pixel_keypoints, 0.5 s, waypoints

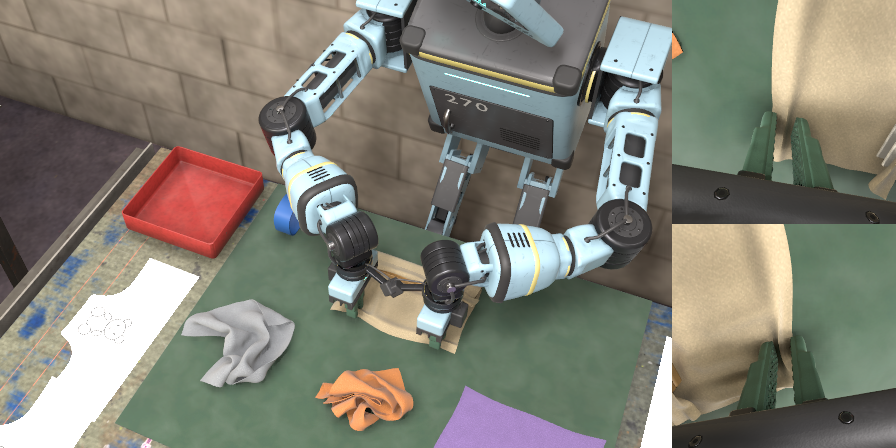R 36 157 1573, 4 65 76, -45 69 -57, 14. L 187 208 1522, 4 65 76, 44 -69 57, 15. Base. Camera 2158, -3 -66 -75

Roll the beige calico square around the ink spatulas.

R517564503522614501516628505 L605610503604659501599674505 B500500500
